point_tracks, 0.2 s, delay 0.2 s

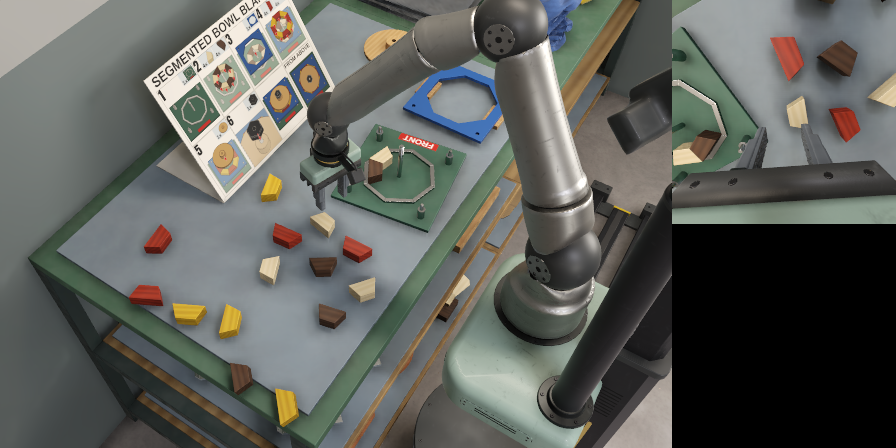R -9 -54 1392, 1 60 80, -79 50 -36, 44. Camera 1162, -1 -61 -80
0: (329.4, 154.4, 1.296)
1: (343.2, 188.0, 1.403)
2: (317.7, 203.6, 1.380)

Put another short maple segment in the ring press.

0: (322.0, 171.0, 1.307)
1: (334.8, 202.1, 1.416)
2: (311.9, 219.9, 1.389)
